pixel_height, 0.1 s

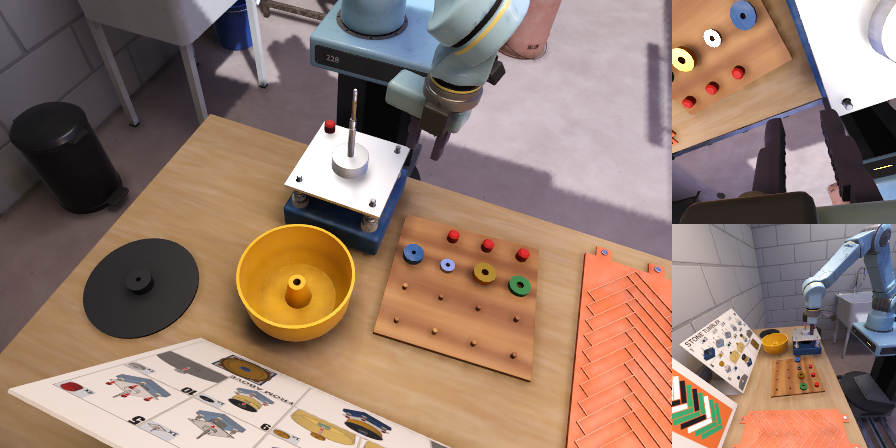R 148 435 439, -2 100 -1, -82 -1 57, 27. Base. Camera 605, 2 82 58, 100 -3 0

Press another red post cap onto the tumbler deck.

R454184127500500499500 B500500500
